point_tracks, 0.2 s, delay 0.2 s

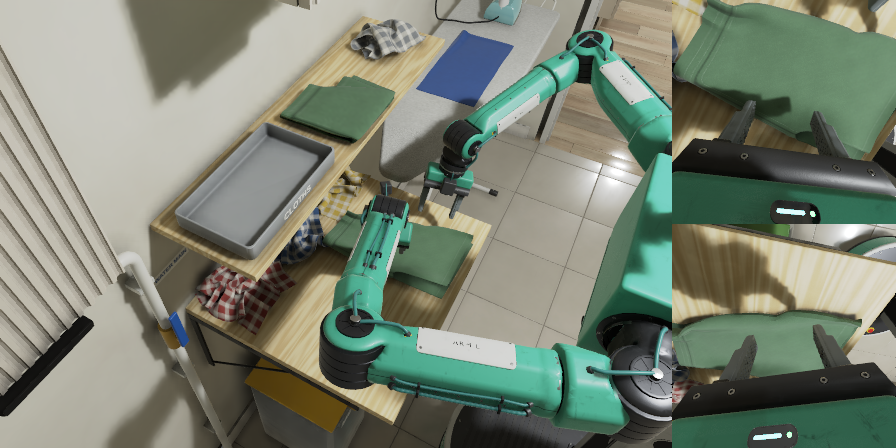R 257 -37 1379, -18 76 62, 97 23 -1, 70. L 118 53 1305, 6 35 93, 98 15 -12, 70. Base. Camera 1110, -1 -64 -77
0: (450.3, 169.7, 1.304)
1: (418.5, 204.4, 1.380)
2: (453.0, 212.7, 1.379)
10: (385.6, 227.9, 1.193)
11: (402.5, 248.0, 1.300)
12: (365.6, 242.2, 1.311)
base: (0.000, 0.000, 0.000)

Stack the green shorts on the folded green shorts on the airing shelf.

0: (435.7, 175.0, 1.313)
1: (406.0, 208.9, 1.392)
2: (439.3, 221.5, 1.371)
10: (387.3, 236.2, 1.193)
11: (407.2, 260.7, 1.291)
12: (372.3, 248.1, 1.315)
